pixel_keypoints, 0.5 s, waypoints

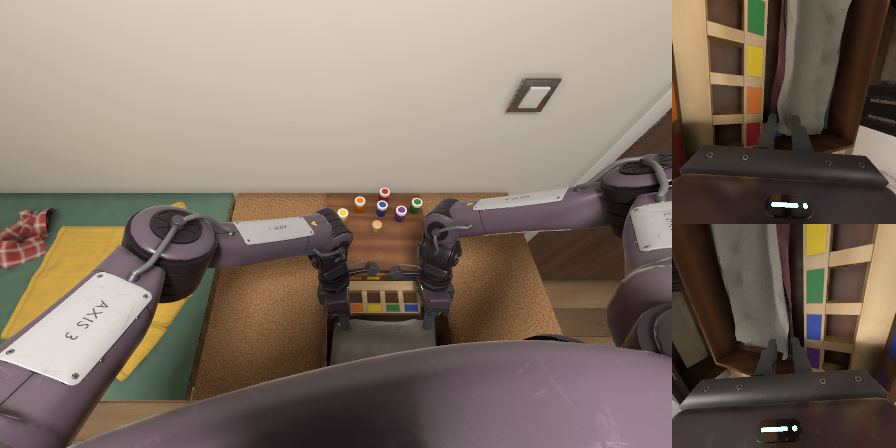R 219 234 747, 0 86 52, -1 -52 86, 20. L 23 236 746, 19 84 51, 0 52 -86, 20. Base. Camera 800, 0 -54 -84

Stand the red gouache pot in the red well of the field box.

R608561390596622433593599428 L503564387509623432508601427 B500500500
